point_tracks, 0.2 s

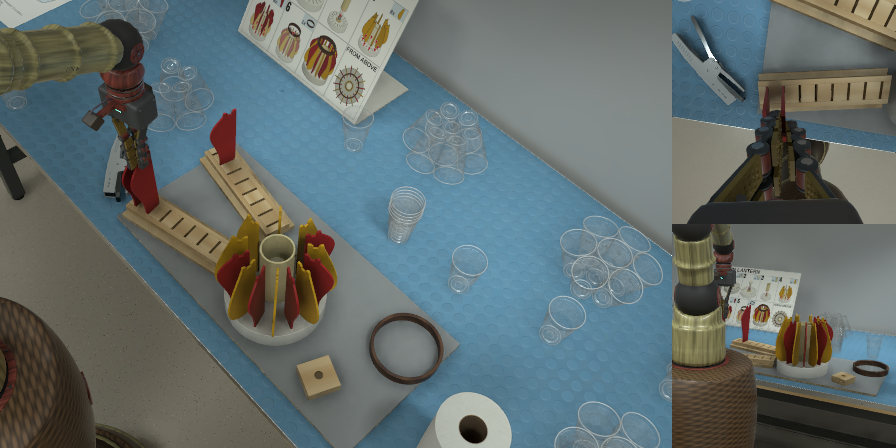R -381 -127 1350, -10 59 80, 83 49 -26, 3. Base. Camera 2096, 9 -58 -81
0: (129.9, 113.3, 1.254)
1: (134.1, 154.7, 1.353)
2: (143.2, 160.2, 1.347)
base: (0.000, 0.000, 0.000)

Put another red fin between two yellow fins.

0: (129.6, 111.8, 1.250)
1: (134.4, 153.8, 1.349)
2: (142.3, 158.6, 1.344)
